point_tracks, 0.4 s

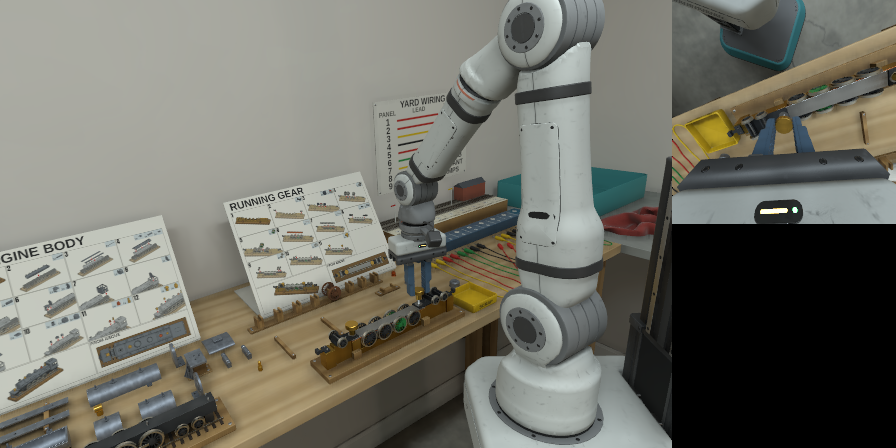R 176 137 926, 9 94 33, -95 17 -24, 24. Base. Camera 1403, -9 -94 -33
0: (415.8, 234.6, 0.887)
1: (426.4, 284.7, 0.931)
2: (407.9, 288.9, 0.921)
base: (0.000, 0.000, 0.000)

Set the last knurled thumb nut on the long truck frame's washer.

0: (415.8, 236.6, 0.888)
1: (421.5, 287.6, 0.930)
2: (413.0, 289.6, 0.925)
